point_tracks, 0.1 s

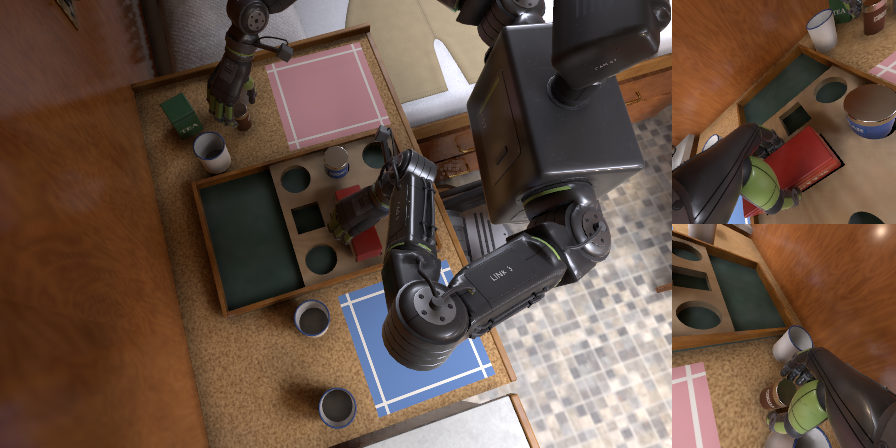R -213 -258 1042, 2 30 95, -57 79 -24, 54, tips 15 13 124, 21 81 125, 4 82 125, -13 82 121, -27 84 109. L 43 -9 965, 9 31 95, 95 -30 0, 51, tips 15 -13 124, 21 -79 125, 4 -79 125, -12 -79 122, -27 -77 109. Base. Camera 969, 0 -32 -95
0: (228.3, 77.4, 0.927)
1: (251.1, 97.6, 1.050)
2: (231.0, 121.3, 1.033)
3: (0.015, 0.013, 0.124)
4: (0.021, 0.081, 0.125)
5: (0.004, 0.082, 0.125)
6: (-0.013, 0.082, 0.121)
7: (-0.027, 0.084, 0.109)
10: (352.2, 198.5, 0.851)
11: (371.6, 213.7, 0.965)
12: (339.3, 223.9, 0.964)
13: (0.015, -0.013, 0.124)
14: (0.021, -0.079, 0.125)
15: (0.004, -0.079, 0.125)
16: (-0.012, -0.079, 0.122)
17: (-0.027, -0.077, 0.109)
base: (0.000, 0.000, 0.000)

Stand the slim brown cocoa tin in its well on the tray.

0: (228.8, 79.2, 0.932)
1: (251.4, 99.2, 1.055)
2: (231.4, 122.6, 1.038)
3: (0.015, 0.012, 0.125)
4: (0.021, 0.082, 0.125)
5: (0.004, 0.081, 0.125)
10: (352.1, 198.9, 0.855)
11: (368.0, 215.2, 0.969)
12: (342.6, 223.1, 0.968)
13: (0.014, -0.033, 0.121)
14: (0.021, -0.069, 0.124)
15: (0.004, -0.073, 0.124)
16: (-0.013, -0.075, 0.121)
17: (-0.027, -0.075, 0.109)
